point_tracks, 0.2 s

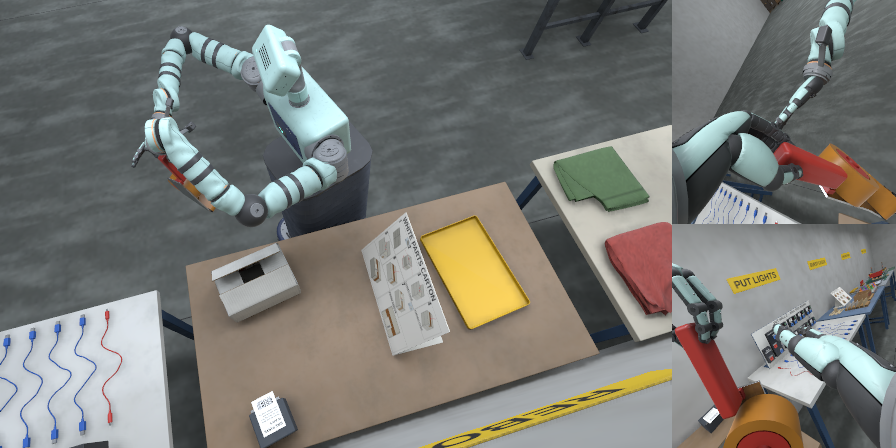R -543 -212 1239, 53 85 -5, -82 49 -29, 41, tips 58 73 73, 28 123 78, 5 132 82. L -493 -193 1136, 2 43 90, 87 44 -23, 16, tips 12 -25 104, 20 -53 105, 4 -53 105. Base. Camera 1480, -2 -43 -90
0: (144.4, 124.2, 1.246)
1: (172.4, 151.7, 1.248)
2: (154.1, 160.2, 1.230)
3: (0.058, 0.073, 0.073)
4: (0.028, 0.123, 0.078)
5: (0.005, 0.132, 0.082)
10: (146.3, 129.6, 1.028)
11: (169.9, 158.9, 1.132)
12: (160.4, 153.9, 1.141)
13: (0.012, -0.025, 0.104)
14: (0.020, -0.053, 0.105)
15: (0.004, -0.053, 0.105)
base: (0.000, 0.000, 0.000)

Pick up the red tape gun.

0: (147.6, 129.5, 1.246)
1: (172.5, 155.8, 1.228)
2: (153.4, 163.8, 1.212)
4: (0.029, 0.123, 0.078)
10: (147.9, 125.9, 1.039)
11: (169.3, 154.1, 1.145)
12: (164.0, 151.3, 1.150)
13: (0.020, -0.057, 0.089)
14: (0.017, -0.035, 0.097)
15: (0.004, -0.042, 0.100)
base: (0.000, 0.000, -0.001)
